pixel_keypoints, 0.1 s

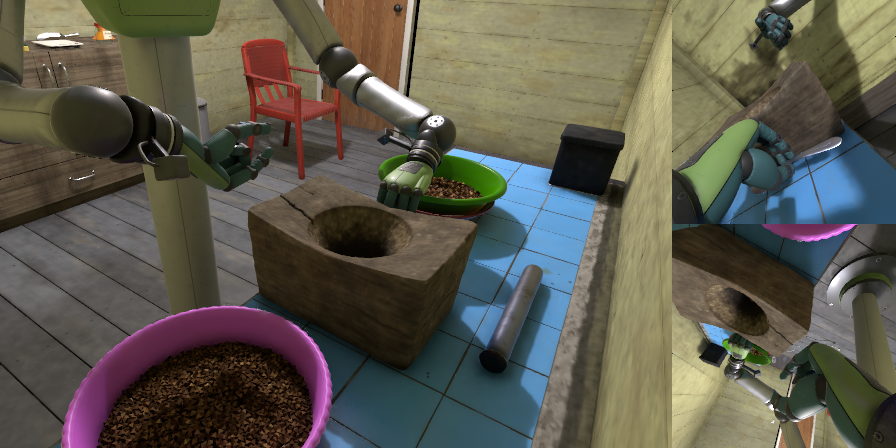R -101 -115 598, 70 -48 52, -1 73 69, 12, tips 15 27 124, 15 65 125, 6 44 74, -10 40 66, -21 39 60. L 91 8 783, -23 96 16, 49 -3 87, 3, tips 15 -36 124, 24 -54 126, 7 -55 125, -10 -41 57, -22 -41 51. Camera 448, 4 -87 -48

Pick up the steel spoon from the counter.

R353432500427361498429394503t500500500i500500500m500500499l500500500 L566372476552471473549470478t501489497i499506498m499505497r500499500l500500500
